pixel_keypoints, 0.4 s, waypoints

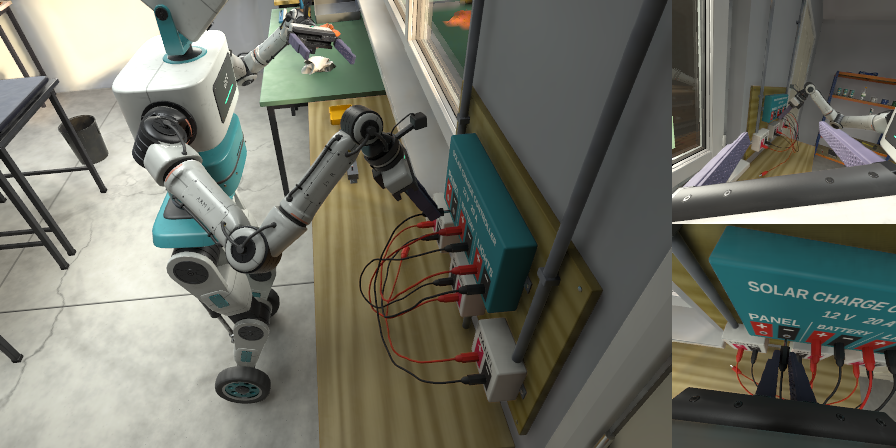R 200 -29 933, 60 56 57, 6 68 -73, 16. L -18 -457 1214, 39 66 -64, -89 8 -45, 128. Base. Camera 948, -7 -73 -68

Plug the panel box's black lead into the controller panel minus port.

R571424499599473493602482506 L476224500468246500515253501 B500500500
